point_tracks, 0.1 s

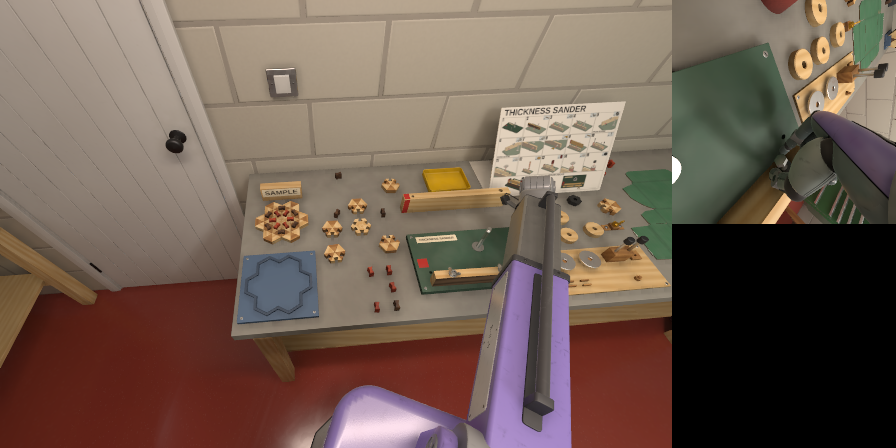R 545 110 903, -32 91 27, 90 20 39, 7, tips 14 28 122, 15 68 123, 7 33 77, -8 28 70, -17 30 60. Base. Camera 831, 0 -60 -80
0: (542.9, 223.2, 0.871)
1: (519.3, 260.1, 0.897)
2: (525.4, 261.5, 0.908)
3: (0.014, 0.028, 0.122)
4: (0.015, 0.068, 0.123)
5: (0.007, 0.033, 0.077)
6: (-0.008, 0.028, 0.070)
7: (-0.017, 0.030, 0.060)
base: (0.000, 0.000, 0.000)

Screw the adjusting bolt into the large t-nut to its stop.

0: (548.0, 224.9, 0.880)
1: (521.0, 259.2, 0.894)
2: (526.0, 261.9, 0.910)
3: (0.015, 0.026, 0.122)
4: (0.015, 0.069, 0.123)
5: (0.007, 0.034, 0.080)
6: (-0.009, 0.030, 0.077)
7: (-0.018, 0.032, 0.068)
